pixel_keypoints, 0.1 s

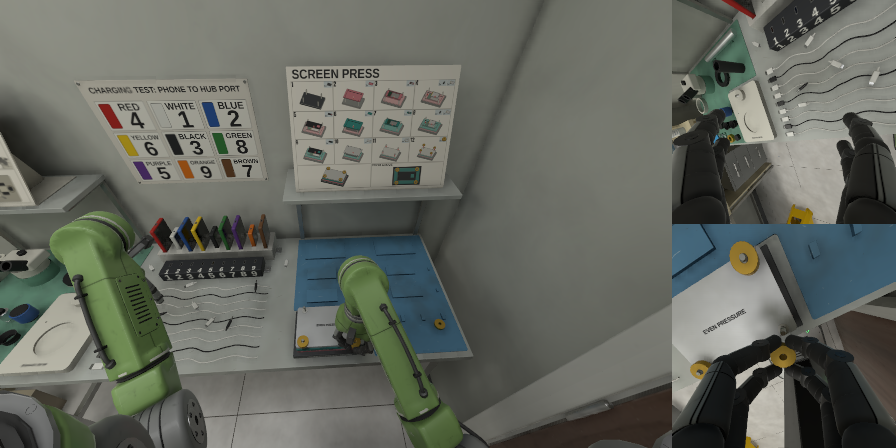R 47 288 610, 0 74 67, 93 25 -28, 3, tips 19 -10 146, 18 9 146, -18 9 146, -18 -10 147. L -489 151 572, -46 49 74, 81 57 13, 126, tips 18 74 147, 18 -74 146, -18 -74 146, -18 74 147. Base. Camera 721, 0 -74 -67

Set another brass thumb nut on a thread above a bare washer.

R523629521518663517523667520t499501500i500500500m500499500r500500500 L278569501t500500500i500500500m500500500r500500500 B500500500
